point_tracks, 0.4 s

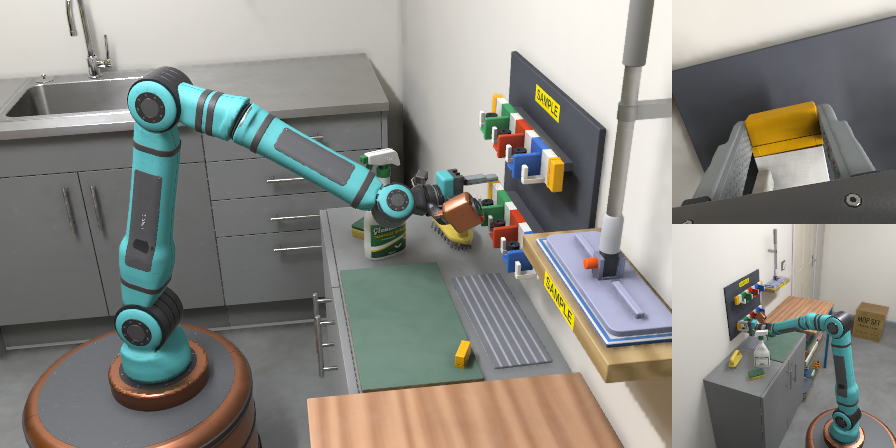R 339 -73 1688, 97 -15 18, -5 -89 -46, 51. Base. Camera 1730, -5 -89 -46
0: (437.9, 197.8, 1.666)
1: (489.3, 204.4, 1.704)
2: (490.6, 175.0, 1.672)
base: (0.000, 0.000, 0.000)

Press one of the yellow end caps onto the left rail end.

0: (437.8, 197.4, 1.667)
1: (489.8, 202.5, 1.700)
2: (490.9, 177.2, 1.672)
base: (0.000, -0.001, -0.003)
